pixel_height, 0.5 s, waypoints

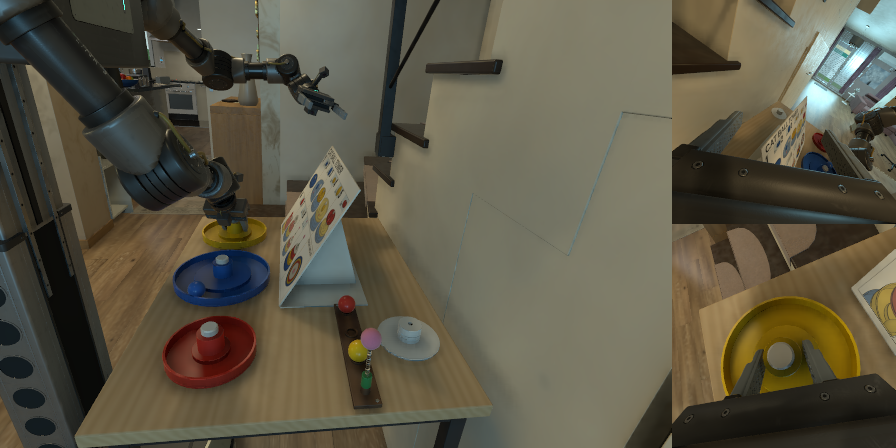R -272 430 931, 3 81 59, 100 0 -5, 51. L -21 97 1059, 44 23 -87, -84 -24 -49, 110. Camera 459, 3 40 92, 100 -6 0

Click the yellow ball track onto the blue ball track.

R234224033499501500482 L326109362
